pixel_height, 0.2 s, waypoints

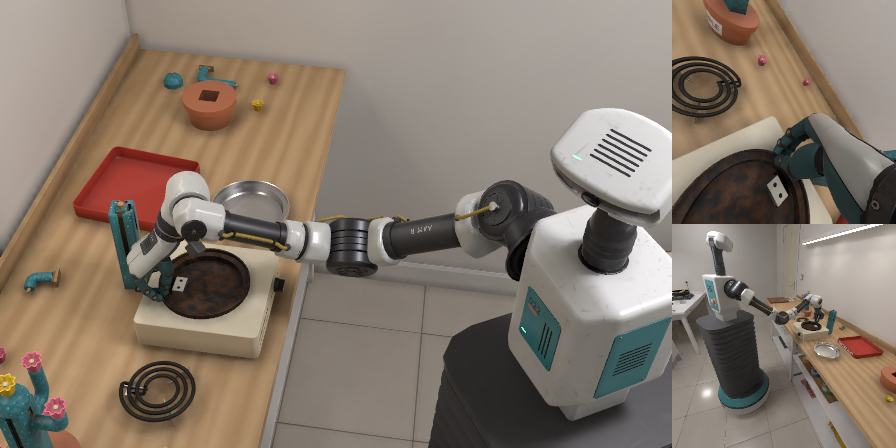R -301 1195 1041, 12 99 6, -92 14 -37, 0, tips 15 42 124, 24 53 125, 7 53 125, -10 40 59, -21 40 54. Base. Camera 1282, 2 70 72, 100 -3 0

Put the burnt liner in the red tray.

R159291086500500500500t508547467i493476486m497477485r500500499l500501498
